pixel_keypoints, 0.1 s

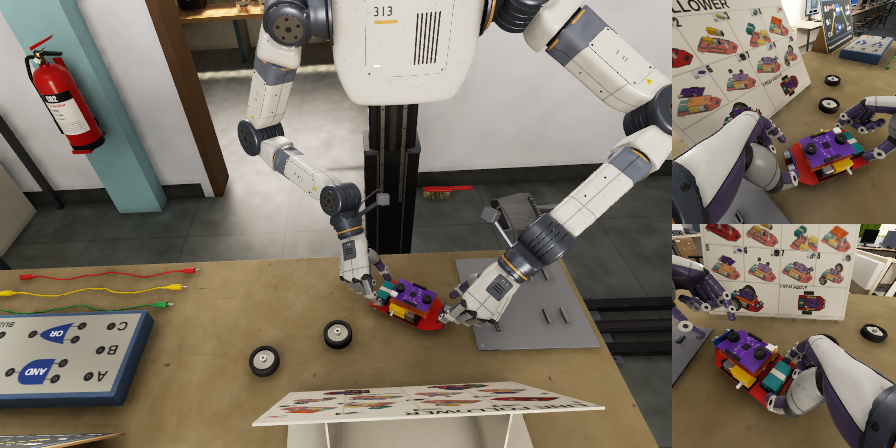R 103 146 913, 56 70 44, -28 67 -69, 34, tips 20 14 124, 16 82 125, 6 44 73, -10 40 65, -22 40 58. L 226 164 820, -40 42 81, 53 -61 59, 30, tips 15 -15 124, 15 -78 125, 6 -44 74, -10 -40 66, -22 -39 60. Base. Camera 771, -7 -71 -70

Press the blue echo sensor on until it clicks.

R515547507546587506542611512t495501500i499497500m500500499r500500500l500500500 L653596499616610497607633501t500500500i500500500m500500500r500500500l500500500 B500500500
